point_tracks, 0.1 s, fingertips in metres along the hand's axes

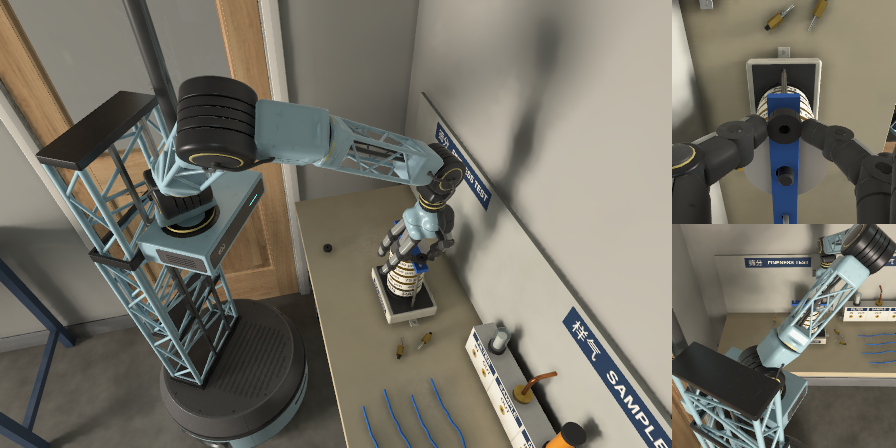R 220 79 1063, 2 70 71, -99 12 -9, 24, tips 0 -25 176, 30 104 173, 0 23 178, -30 97 175. Base. Camera 1093, -2 -70 -71
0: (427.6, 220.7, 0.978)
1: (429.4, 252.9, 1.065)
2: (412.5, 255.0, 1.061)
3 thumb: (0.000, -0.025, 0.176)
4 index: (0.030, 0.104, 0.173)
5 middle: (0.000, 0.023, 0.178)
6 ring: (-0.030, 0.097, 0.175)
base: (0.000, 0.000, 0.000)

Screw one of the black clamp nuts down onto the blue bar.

0: (427.3, 222.6, 0.982)
1: (426.2, 254.8, 1.068)
2: (415.2, 256.3, 1.066)
3 thumb: (0.000, -0.021, 0.175)
4 index: (0.030, 0.109, 0.170)
5 middle: (0.000, 0.016, 0.176)
6 ring: (-0.030, 0.096, 0.175)
